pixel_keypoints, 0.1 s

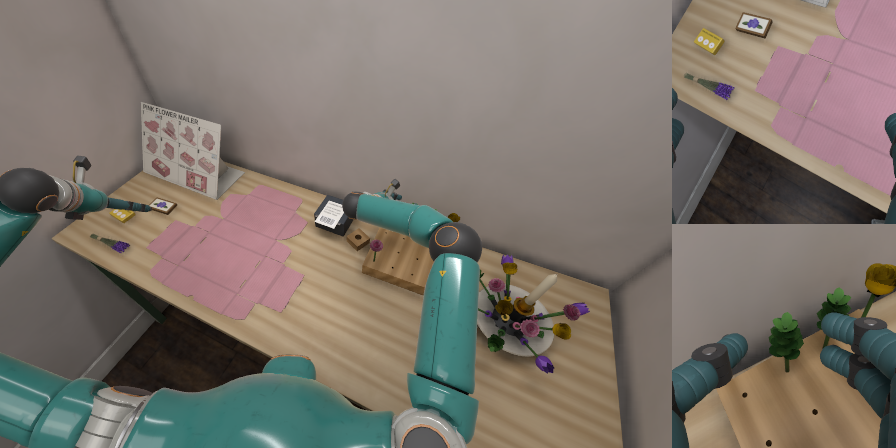R 218 -66 968, 71 -7 70, 59 61 -53, 47, tips 0 -32 146, 12 31 147, -12 31 147. L -529 -48 722, -16 2 99, 98 15 16, 126, tips 0 75 145, 12 -74 147, -12 -74 147. Base. Camera 898, -2 -64 -76

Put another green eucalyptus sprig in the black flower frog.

R546470504562461502574476507t500503500i500496500m500497500 L242460501 B500500500
